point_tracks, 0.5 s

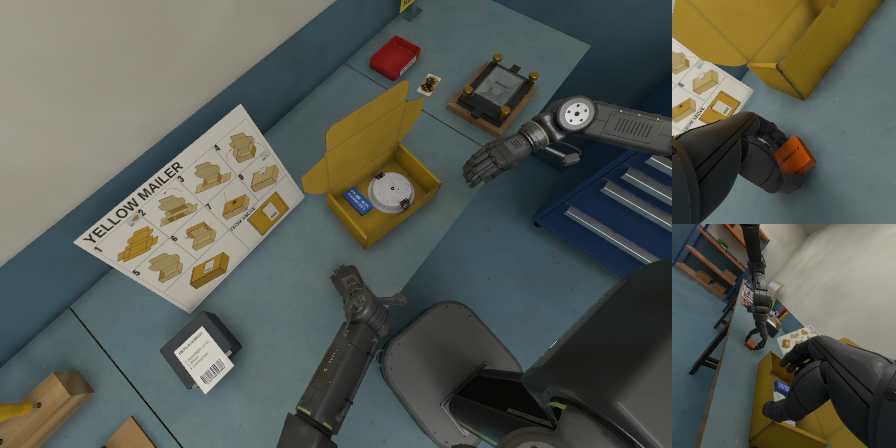R 328 -99 715, -37 52 77, -83 19 -53, 50, tips 12 8 104, 18 70 105, 3 71 105, -10 70 103, -23 73 92. L 41 151 787, 3 38 92, 38 85 -36, 36, tips 12 -13 105, 18 -62 106, 4 -62 105, -11 -61 102, -23 -61 92. Base. Camera 800, -3 -38 -93
0: (523.3, 141.5, 0.623)
1: (488.1, 177.7, 0.734)
2: (470.3, 181.4, 0.697)
3: (0.012, 0.008, 0.104)
4: (0.018, 0.070, 0.105)
5: (0.003, 0.071, 0.105)
6: (-0.010, 0.070, 0.103)
7: (-0.023, 0.073, 0.092)
10: (352.5, 272.1, 0.676)
11: (356.2, 294.0, 0.777)
12: (347.1, 273.3, 0.798)
13: (0.012, -0.013, 0.105)
14: (0.018, -0.062, 0.106)
15: (0.004, -0.062, 0.105)
16: (-0.011, -0.061, 0.102)
17: (-0.023, -0.061, 0.092)
base: (0.000, 0.000, 0.000)

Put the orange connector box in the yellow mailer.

0: (523.3, 141.5, 0.623)
1: (488.1, 177.8, 0.734)
2: (470.3, 181.5, 0.697)
6: (-0.010, 0.071, 0.103)
10: (352.5, 272.2, 0.677)
11: (354.9, 291.1, 0.780)
12: (348.3, 276.2, 0.795)
13: (0.014, -0.028, 0.102)
14: (0.017, -0.054, 0.104)
15: (0.003, -0.059, 0.104)
16: (-0.011, -0.059, 0.102)
17: (-0.023, -0.059, 0.092)
